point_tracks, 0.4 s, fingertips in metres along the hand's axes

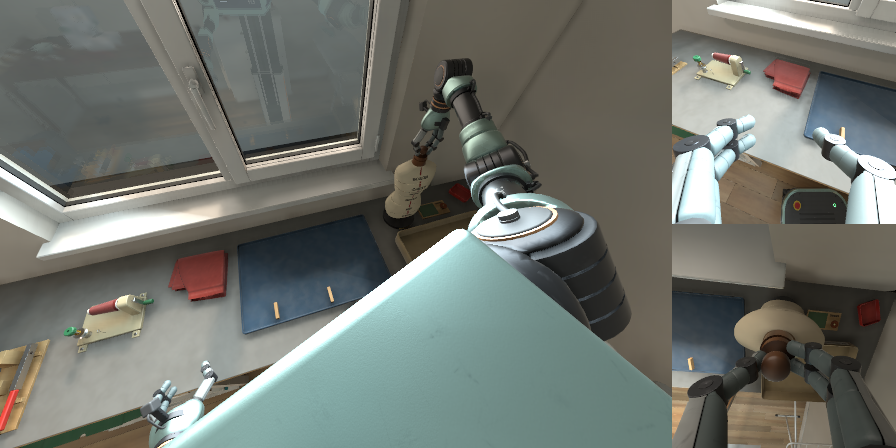R 305 -258 786, 1 55 84, 91 -36 22, 21, tips 0 -26 146, 12 11 146, -12 12 148. L -342 356 524, -42 -19 89, 84 -46 30, 63, tips 0 41 145, 12 -39 146, -12 -40 146. Base. Head -35 56. Camera 905, 0 -56 -83
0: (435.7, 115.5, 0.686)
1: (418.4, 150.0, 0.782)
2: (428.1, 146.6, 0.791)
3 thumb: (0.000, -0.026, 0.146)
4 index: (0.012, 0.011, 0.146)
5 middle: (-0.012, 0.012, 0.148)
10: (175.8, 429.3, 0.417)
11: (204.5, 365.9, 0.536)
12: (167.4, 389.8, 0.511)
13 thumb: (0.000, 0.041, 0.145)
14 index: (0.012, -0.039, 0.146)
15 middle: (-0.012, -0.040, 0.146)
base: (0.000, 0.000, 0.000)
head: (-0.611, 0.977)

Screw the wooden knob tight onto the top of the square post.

0: (435.1, 116.6, 0.689)
1: (418.8, 148.3, 0.791)
2: (426.3, 150.4, 0.785)
3 thumb: (0.000, 0.006, 0.131)
4 index: (0.012, -0.011, 0.135)
5 middle: (-0.012, -0.014, 0.134)
10: (175.8, 429.5, 0.417)
11: (204.6, 365.9, 0.536)
12: (167.3, 389.9, 0.511)
14 index: (0.012, -0.040, 0.146)
base: (0.000, 0.000, 0.001)
